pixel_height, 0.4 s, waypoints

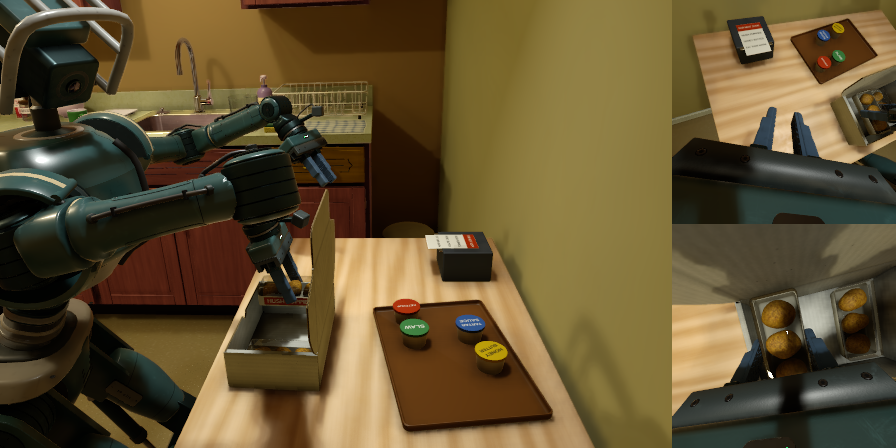R -102 496 869, 35 94 -4, -12 0 -99, 56. L -35 367 1151, 56 73 -40, -58 0 -82, 22. Base. Camera 588, -1 39 92, 100 4 0

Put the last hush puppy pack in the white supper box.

R294311038500500500498 L326178221 B500500500
